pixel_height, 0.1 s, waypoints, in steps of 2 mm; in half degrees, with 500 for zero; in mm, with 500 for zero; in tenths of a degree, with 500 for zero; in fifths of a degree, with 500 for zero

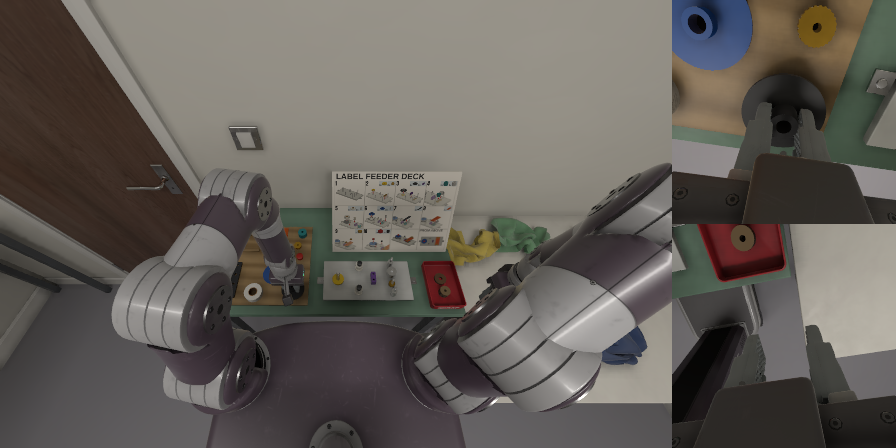R 404 641 211, 0 100 1, 100 0 1, 39. L -143 790 301, 0 100 0, 100 0 0, 23. Base. Head 0 55. Camera 1685, 0 82 57, 100 0 0

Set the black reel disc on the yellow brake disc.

R493299522500499500500 L291279474500499500477 E504498
